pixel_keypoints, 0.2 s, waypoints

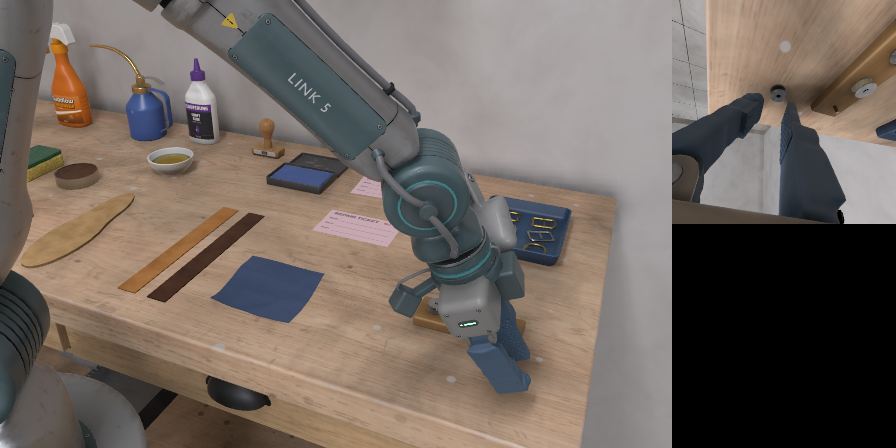R 192 142 680, 46 72 51, 21 -65 73, 27. Camera 493, -1 -87 -49

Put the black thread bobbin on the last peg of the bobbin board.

R632598512671734511671683511
